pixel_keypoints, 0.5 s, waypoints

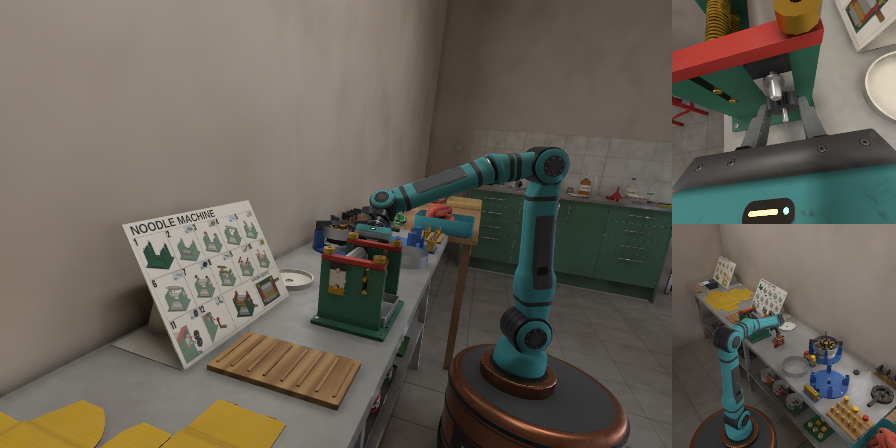R 86 112 1163, -32 78 -54, -93 -15 34, 39. Base. Camera 455, 8 -97 -21

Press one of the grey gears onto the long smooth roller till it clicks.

R538507499535556501520552498 B500500500
